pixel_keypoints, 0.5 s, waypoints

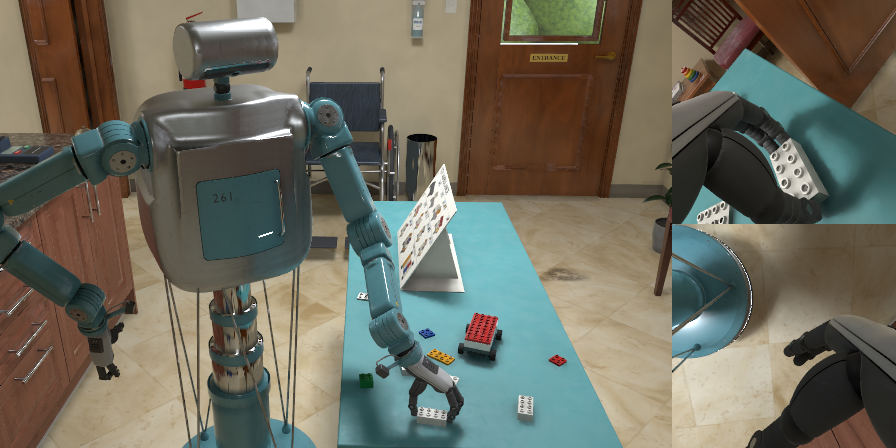R -541 312 1638, 3 17 98, -8 98 -17, 96, tips 15 -12 123, 21 106 124, 4 106 125. L 213 416 1455, 0 91 41, -98 -9 20, 61, tips 15 -8 124, 21 -84 125, 4 -84 125. Base. Camera 1707, 0 -92 -40

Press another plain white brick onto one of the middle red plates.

Rt500500500i500500500m500500500 L600684491583751489612755493t503458491i499526495m501514497
